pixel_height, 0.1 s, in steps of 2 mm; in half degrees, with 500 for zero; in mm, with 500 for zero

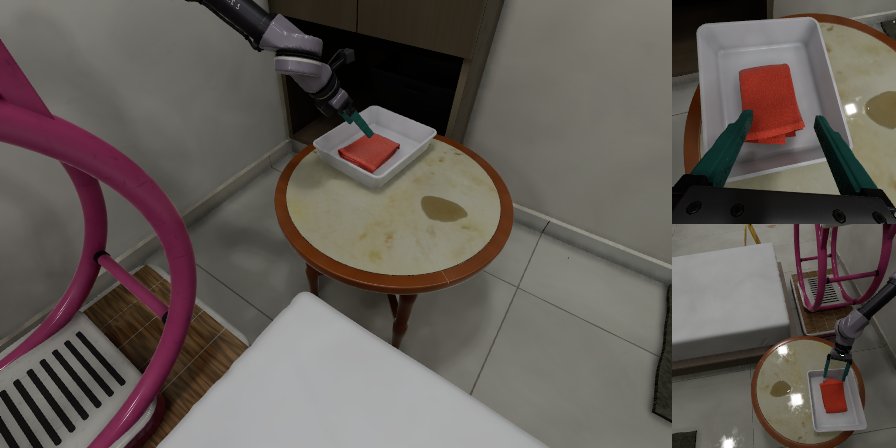R 47 468 763, 51 81 29, 54 -5 -84, 73. Camera 1065, -1 73 68, 100 2 0

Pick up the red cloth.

R360125291502490505500
